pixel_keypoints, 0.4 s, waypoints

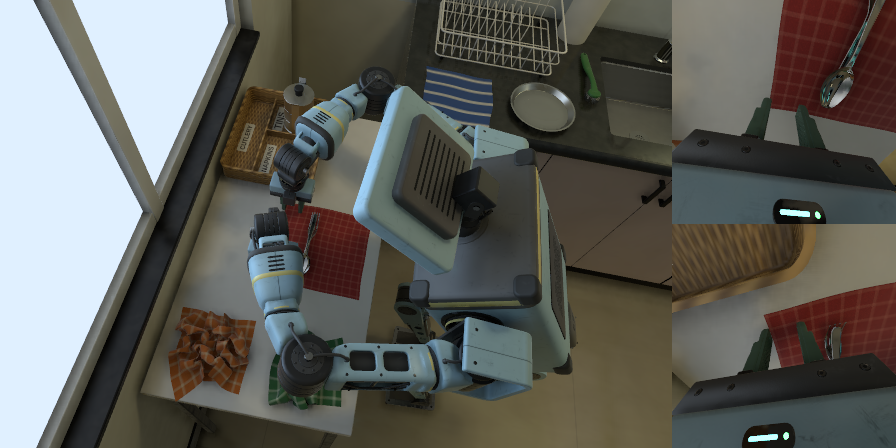R -121 -48 1356, -8 49 87, 98 21 -3, 36. L -156 111 1240, -7 49 87, 98 21 -3, 35. Base. Camera 1183, 7 -50 -87

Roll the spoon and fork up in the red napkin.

R456438502 L438538520449572518429565518 B500500500
